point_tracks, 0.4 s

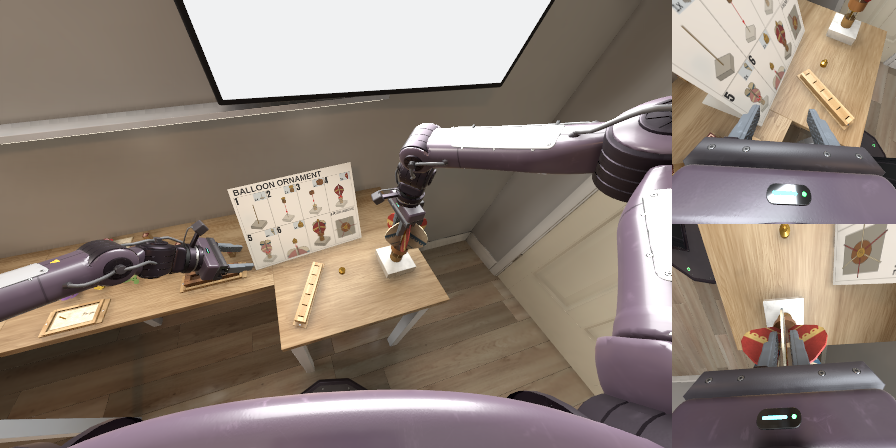R 187 15 676, 0 65 76, -29 -73 62, 17. L -269 96 646, 57 11 81, 61 60 -51, 68. Base. Camera 732, 0 -65 -76
0: (406.7, 198.8, 0.584)
1: (399.9, 232.4, 0.664)
2: (394.3, 223.3, 0.687)
10: (197.0, 257.1, 0.548)
11: (248.0, 267.1, 0.623)
12: (235.7, 246.4, 0.668)
base: (0.000, 0.000, 0.000)

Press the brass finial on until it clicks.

0: (394.5, 199.4, 0.564)
1: (388.8, 237.7, 0.637)
2: (380.9, 219.6, 0.678)
